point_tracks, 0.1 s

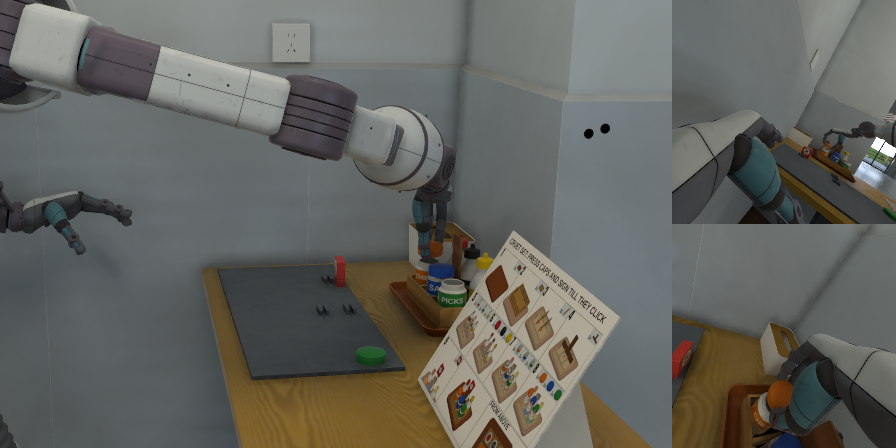R 196 40 2052, 2 92 39, 31 -37 87, 45, tips 22 24 153, 33 88 154, 9 90 155. L -491 14 2050, 84 48 -26, -50 47 -73, 119, tips 21 14 152, 30 -130 154, 6 -130 154. Base. Camera 672, 2 -97 -25
0: (429.8, 188.7, 2.005)
1: (425.0, 248.4, 2.023)
2: (432.1, 236.3, 2.080)
3: (0.022, 0.024, 0.153)
4: (0.033, 0.088, 0.154)
5: (0.009, 0.090, 0.155)
10: (56.9, 202.4, 2.081)
11: (77.9, 246.1, 1.999)
12: (122.4, 214.4, 2.100)
13: (0.021, 0.014, 0.152)
14: (0.030, -0.130, 0.154)
15: (0.006, -0.130, 0.154)
base: (0.000, 0.000, 0.000)

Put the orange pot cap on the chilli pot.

0: (428.9, 191.8, 2.005)
1: (425.0, 250.0, 2.029)
2: (430.5, 240.7, 2.073)
3: (0.023, 0.038, 0.151)
4: (0.033, 0.082, 0.153)
5: (0.009, 0.081, 0.153)
10: (57.0, 202.4, 2.081)
11: (78.0, 246.1, 1.999)
12: (122.5, 214.4, 2.101)
